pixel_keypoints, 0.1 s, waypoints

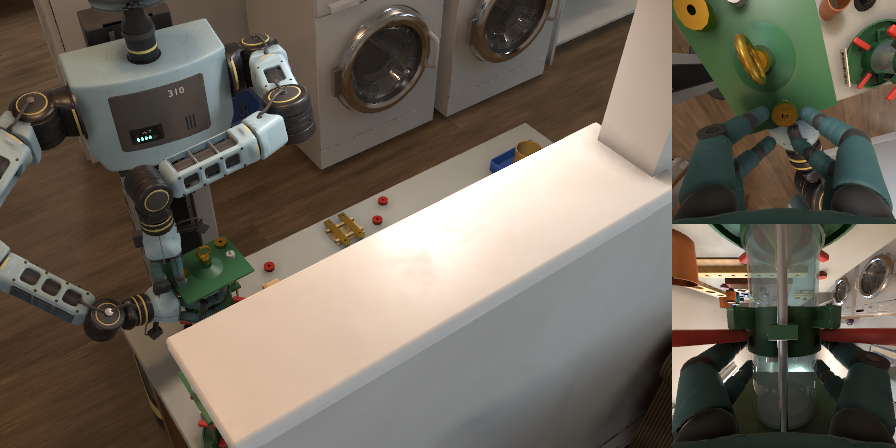R -259 133 1544, 79 -21 57, -57 -58 58, 70, tips 19 -42 131, 19 44 131, -19 39 131, -19 -39 131. L -318 96 1461, 2 70 71, 23 69 -69, 31, tips 19 24 131, 19 -23 131, -19 -17 129, -19 17 129. Base. Camera 1343, -2 -70 -71

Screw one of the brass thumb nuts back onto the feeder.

R319621500381613503365579497t500512499i503483499m503485499r503514499 L327514495348589498328568492t500500500i500500500m500494501r500506501 B500500500
